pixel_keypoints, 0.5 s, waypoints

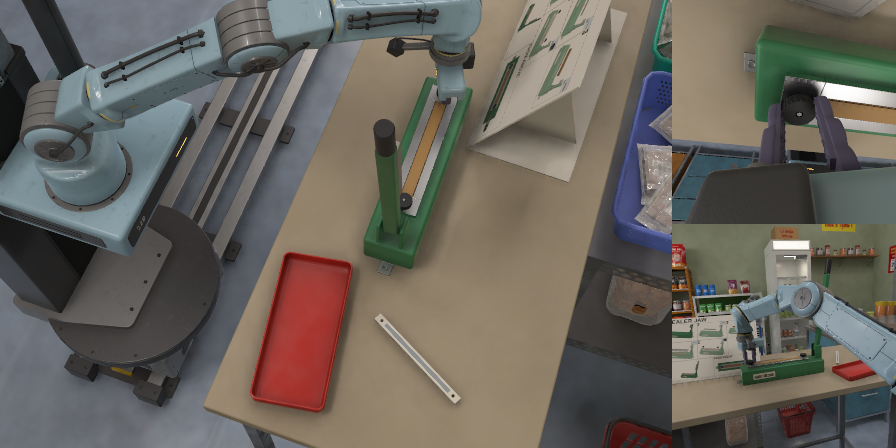R 195 -252 1519, 3 46 89, 4 89 -46, 26. Base. Camera 1329, -3 -46 -89

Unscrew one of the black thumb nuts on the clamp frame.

R605230497591289493610300501 B500500500
